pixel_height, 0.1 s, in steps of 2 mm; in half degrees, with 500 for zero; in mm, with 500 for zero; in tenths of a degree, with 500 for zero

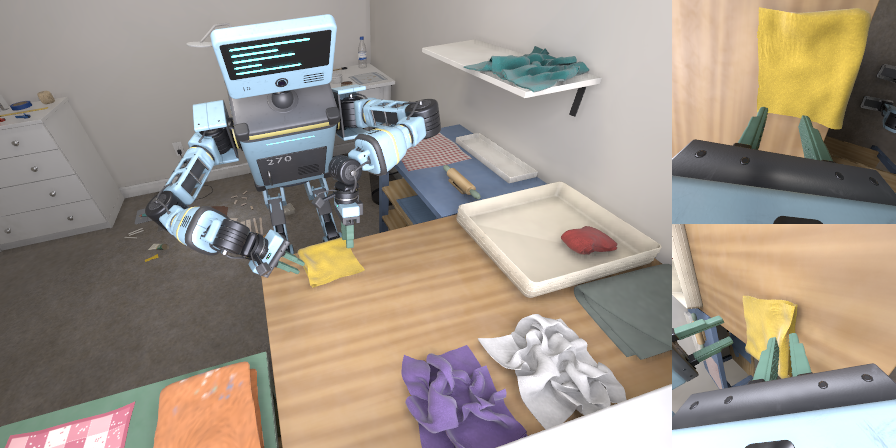R -165 670 655, 63 75 20, -59 63 -50, 16. L -22 654 735, -3 96 -26, -23 25 94, 44. Base. Camera 1488, -5 63 78, 100 8 0

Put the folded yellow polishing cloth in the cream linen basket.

R297264410490484503497 L347239417
